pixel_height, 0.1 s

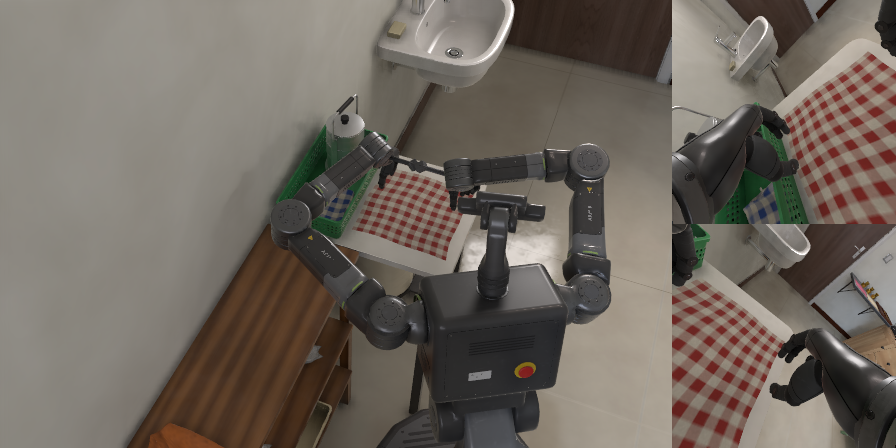R 316 1559 1461, 1 100 0, 38 0 93, 42, tips 15 18 124, 24 76 125, 7 75 125, -10 40 66, -21 39 60. L 128 1559 1543, -8 100 3, -38 0 -93, 42, tips 15 -18 125, 23 -76 126, 6 -75 125, -10 -40 66, -22 -39 59. Base. Camera 1656, 0 75 66, 100 1 0

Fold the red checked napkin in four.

R453206064500500500499t500500500i500500500m500500500r500500500l500500500 L384184063501500500499t500500500i500500500m500500500r500500500l500500500 B500500500
